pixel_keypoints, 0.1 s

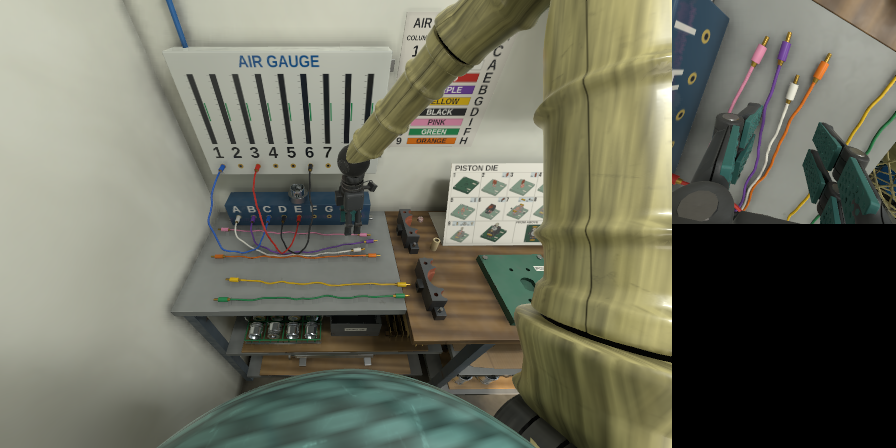R 47 -2 802, 0 72 70, 19 69 -70, 54. Base. Camera 1563, 0 -72 -70

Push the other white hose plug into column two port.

R516474542512503537516525539 B500500500
